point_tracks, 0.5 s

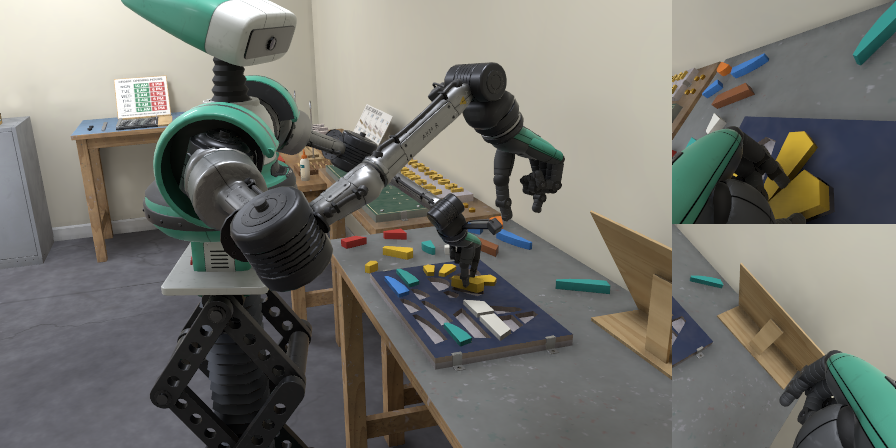R 277 -25 978, 6 95 32, 88 -20 44, 27, tips 15 18 125, 15 76 126, 7 44 74, -10 40 66, -21 39 60. L 309 125 1532, 6 94 34, -51 32 -80, 13, tips 15 -27 125, 15 -68 125, 6 -43 69, -10 -41 61, -22 -40 55. Base. Camera 1522, -5 -95 -32
0: (524.1, 126.1, 0.940)
1: (509.5, 209.4, 0.968)
2: (533.2, 203.4, 0.988)
3: (0.015, 0.018, 0.125)
4: (0.015, 0.076, 0.126)
5: (0.007, 0.044, 0.074)
6: (-0.010, 0.040, 0.066)
7: (-0.021, 0.039, 0.060)
10: (468.4, 228.4, 1.491)
11: (465.5, 279.5, 1.519)
12: (470.5, 274.0, 1.545)
13: (0.015, -0.027, 0.125)
14: (0.015, -0.068, 0.125)
15: (0.006, -0.043, 0.069)
16: (-0.010, -0.041, 0.061)
17: (-0.022, -0.040, 0.055)
base: (0.000, 0.000, 0.000)

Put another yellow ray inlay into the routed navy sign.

0: (524.1, 126.1, 0.940)
1: (509.4, 209.4, 0.968)
2: (533.3, 203.4, 0.988)
7: (-0.021, 0.040, 0.060)
10: (467.8, 230.9, 1.492)
11: (466.6, 280.5, 1.526)
12: (469.7, 277.1, 1.542)
13: (0.015, -0.032, 0.124)
14: (0.015, -0.064, 0.124)
16: (-0.010, -0.041, 0.062)
base: (0.000, 0.000, -0.001)
